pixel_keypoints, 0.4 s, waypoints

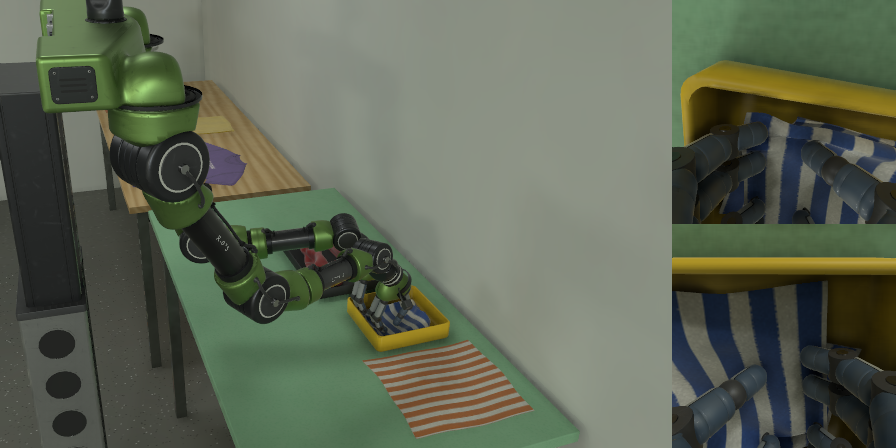R 134 247 1795, -5 84 54, -89 21 -41, 24, tips 0 -21 145, 12 20 147, -12 20 147. L 97 217 1855, 6 94 33, 89 -20 41, 24, tips 0 21 145, 12 -20 146, -12 -20 146. Base. Camera 1014, 3 -90 -43

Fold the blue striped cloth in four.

R556589501560643502544651500t500500500i500500500m500500500 L534562500545621501528628499t500500500i500499500m500500500 B500500500
